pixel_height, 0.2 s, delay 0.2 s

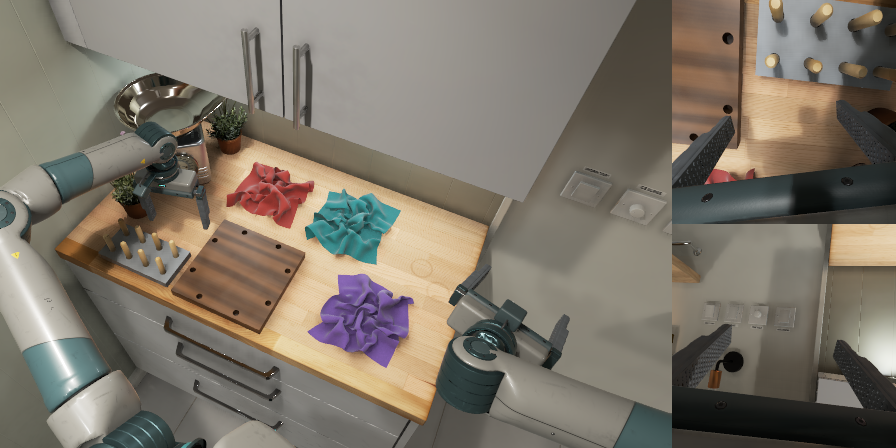R 342 691 393, 56 47 68, -77 0 64, 128. L -330 1008 768, 0 100 0, -99 0 16, 128. Base. Camera 1092, 5 79 61, 100 -6 0

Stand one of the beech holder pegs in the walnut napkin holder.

R520297401500500500500 L177217091503495500486 B500500500
